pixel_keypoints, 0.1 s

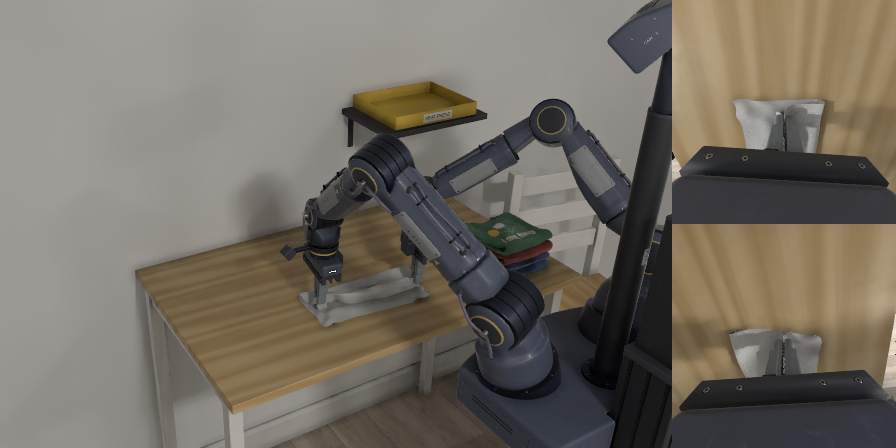R 194 127 1808, -4 86 51, 41 48 -78, 2. L -36 167 1722, -5 86 50, -41 -48 78, 2. Base. Camera 985, 2 -88 -47

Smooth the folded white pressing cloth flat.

R583517503578579500580583503 L485545502482609499484614502
